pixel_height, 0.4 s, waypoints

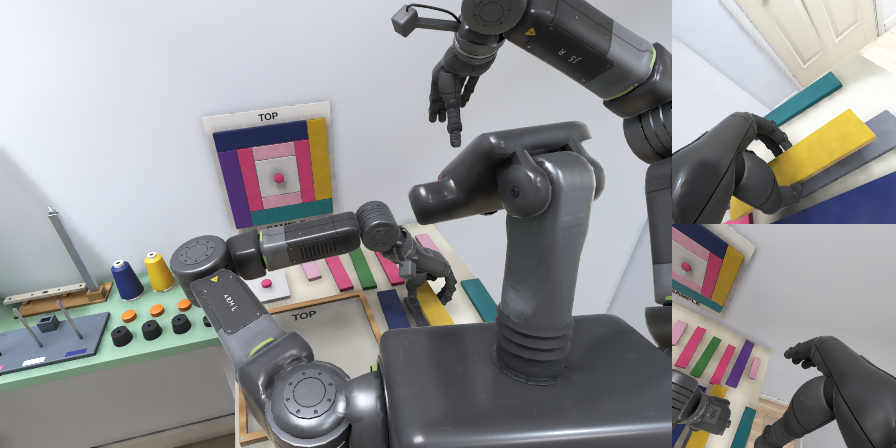R 163 228 620, 0 100 0, -3 0 100, 96, tips 15 -12 123, 21 106 124, 4 106 125, -13 107 122, -28 104 102. L 151 580 585, 0 100 0, -98 0 -22, 40, tips 15 -19 124, 24 -73 125, 6 -74 125, -10 -41 58, -22 -41 53. Base. Camera 640, -4 55 84, 100 7 0

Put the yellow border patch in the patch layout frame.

R444126412500500500500 L381312060501500501486t501488498i499507499m500505498r500500500l500499499 B499500500
